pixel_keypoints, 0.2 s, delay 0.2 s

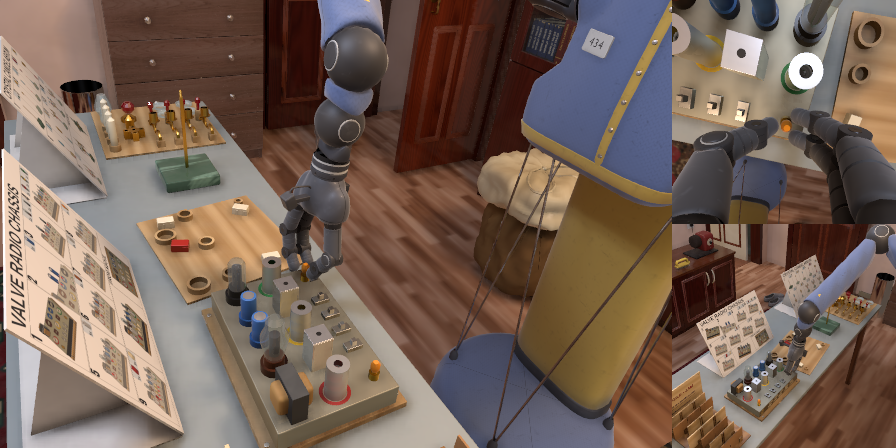R -50 70 911, -21 85 48, -62 -49 61, 13, tips 0 -18 177, 15 17 179, -15 17 178. Base. Camera 651, 8 -83 -55

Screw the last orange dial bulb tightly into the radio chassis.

R484469500474562504468553496t500506500i500494500m500495500 B500500500
